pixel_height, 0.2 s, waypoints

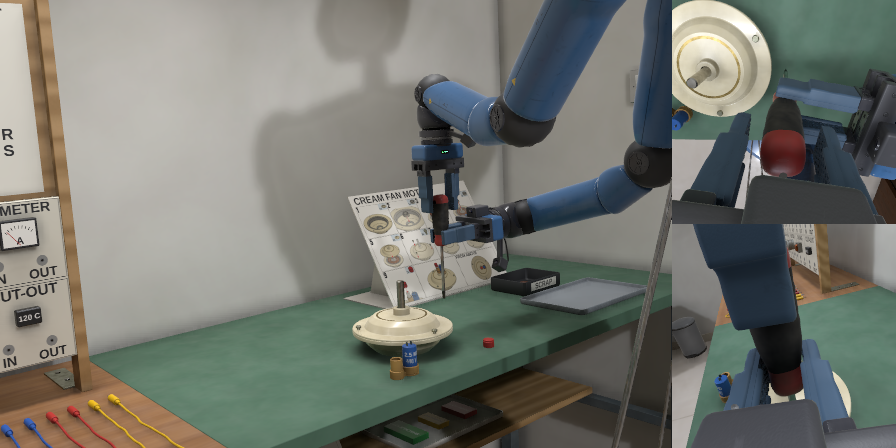R 201 234 1433, -88 6 -47, -47 0 88, 28. L 199 171 1433, 0 100 0, 88 0 47, 51. Base. Camera 438, -1 14 99, 100 6 0

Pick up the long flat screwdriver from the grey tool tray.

R441235205500500500472 L439218241501500499460 B500500500
